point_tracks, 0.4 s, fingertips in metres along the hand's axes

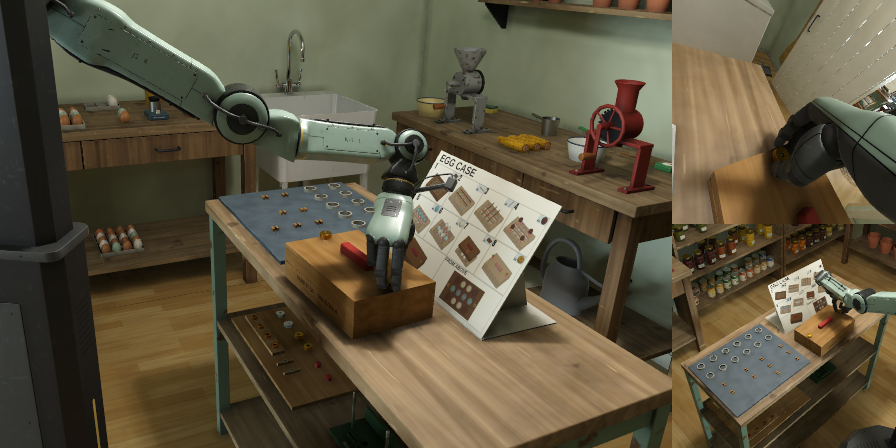R 114 107 1279, -3 93 37, -34 34 -87, 21, tips 17 35 149, 31 75 150, 7 76 149, -13 51 68. Base. Camera 674, 4 -93 -37
0: (396.4, 220.9, 1.234)
1: (395.3, 273.1, 1.297)
2: (389.8, 281.8, 1.261)
3 thumb: (0.017, 0.035, 0.149)
4 index: (0.031, 0.075, 0.150)
5 middle: (0.007, 0.076, 0.149)
6 ring: (-0.013, 0.051, 0.068)
base: (0.000, 0.000, 0.000)

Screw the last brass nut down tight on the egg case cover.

0: (396.4, 221.1, 1.234)
1: (395.8, 271.8, 1.303)
2: (388.4, 283.4, 1.254)
3 thumb: (0.019, 0.029, 0.149)
4 index: (0.031, 0.083, 0.150)
5 middle: (0.007, 0.084, 0.149)
6 ring: (-0.013, 0.049, 0.076)
